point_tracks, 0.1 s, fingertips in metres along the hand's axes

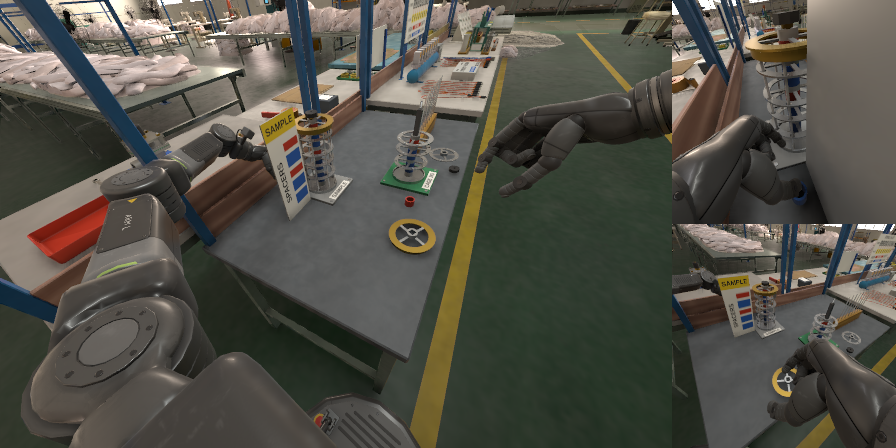R 242 -73 340, -45 67 60, -14 -71 69, 29, tips 15 16 125, 15 77 126, 6 43 74, -10 40 66, -22 39 59. L -176 -176 785, 52 71 48, -42 70 -58, 33, tips 15 -14 124, 15 -80 126, 6 -44 74, -10 -40 66, -21 -39 59. Base. Head 37 40. Camera 558, -7 -69 -72
0: (581.5, 95.1, 0.268)
1: (505.0, 184.4, 0.323)
2: (484.7, 166.3, 0.357)
3 thumb: (0.015, 0.016, 0.125)
4 index: (0.015, 0.077, 0.126)
5 middle: (0.006, 0.043, 0.074)
6 ring: (-0.010, 0.040, 0.066)
7 little: (-0.022, 0.039, 0.059)
10: (261.6, 142.7, 0.728)
11: (280.5, 177.2, 0.770)
12: (288.9, 168.5, 0.801)
13 thumb: (0.015, -0.014, 0.124)
14 index: (0.015, -0.080, 0.126)
15 middle: (0.006, -0.044, 0.074)
16 ring: (-0.010, -0.040, 0.066)
17 little: (-0.021, -0.039, 0.059)
base: (0.000, 0.000, 0.000)
head: (0.648, 0.701)

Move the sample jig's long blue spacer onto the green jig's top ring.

0: (581.6, 95.1, 0.268)
1: (505.2, 184.4, 0.323)
2: (484.7, 166.2, 0.357)
7 little: (-0.021, 0.039, 0.059)
10: (263.6, 152.9, 0.747)
11: (281.5, 186.4, 0.786)
12: (290.0, 177.8, 0.817)
13 thumb: (0.015, -0.013, 0.124)
14 index: (0.015, -0.081, 0.126)
15 middle: (0.007, -0.044, 0.074)
17 little: (-0.022, -0.039, 0.059)
head: (0.646, 0.702)
